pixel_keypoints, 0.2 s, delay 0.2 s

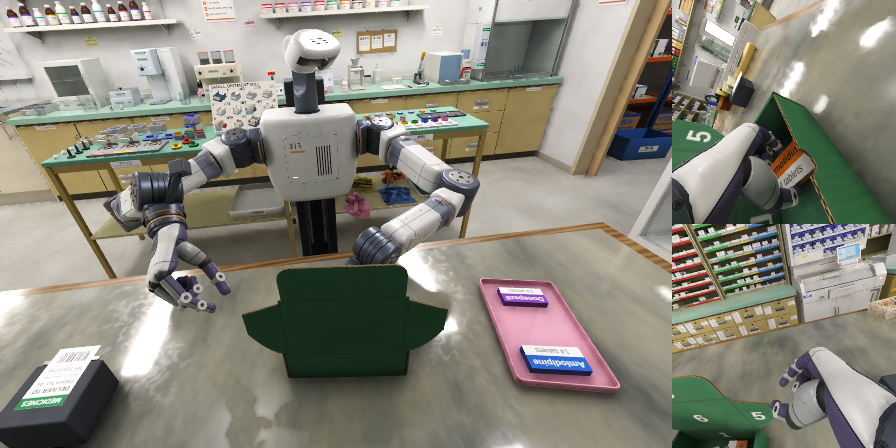R -190 114 482, 75 64 16, -27 52 -81, 11, tips 15 28 124, 15 65 125, 6 44 75, -10 40 66, -21 39 59. L -18 241 640, 5 98 22, 100 -4 -2, 32, tips 15 -15 124, 15 -78 125, 6 -45 63, -10 -43 56, -22 -42 51. Base. Camera 569, -5 -84 -53

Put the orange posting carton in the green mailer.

R315535500384599496374616504t500500500i500500500m500500500r500500501l501500500 L487595506505673506477674506t500503500i500497500m500500500r500500500l500500500 B500500500
